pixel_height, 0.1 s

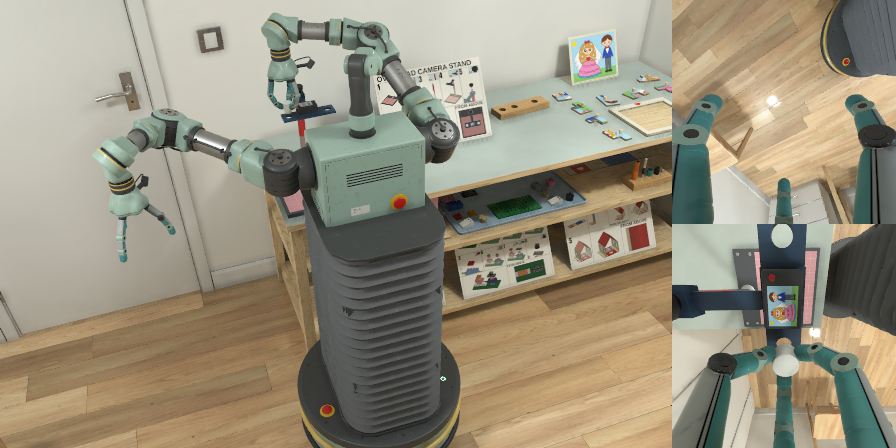R -217 868 1830, 0 100 0, -24 0 -97, 23, tips 0 -19 146, 19 11 146, -16 9 146. L -578 964 1303, 0 100 0, 96 0 27, 142, tips 0 82 147, 71 -41 147, -71 -41 147. Base. Camera 1216, -4 59 80, 100 7 0

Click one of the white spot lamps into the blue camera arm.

R286104345500500500485t500522488i470484479m527484481 L138236252 B500500500
